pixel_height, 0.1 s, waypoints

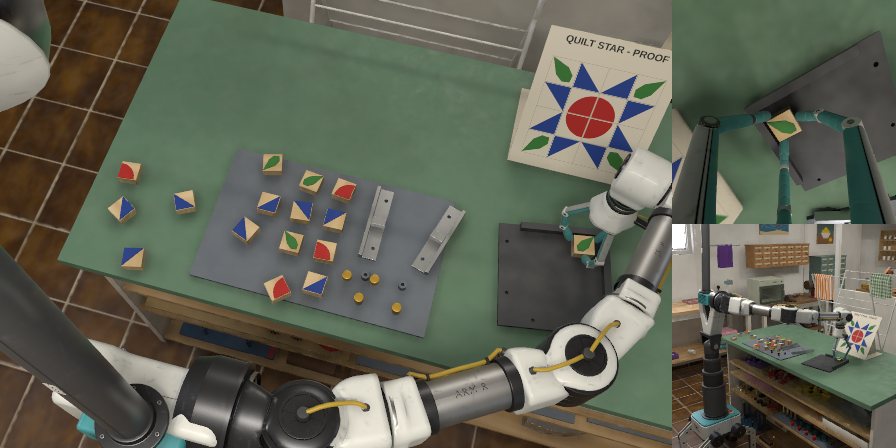R 495 1303 536, 0 100 0, -91 0 -42, 45, tips 0 -30 199, 23 13 199, -26 15 199. Base. Camera 1333, 0 91 41, 100 0 0

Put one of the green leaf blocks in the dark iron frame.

R584244035513501470501t500501501i500500501m501499501 B500500500
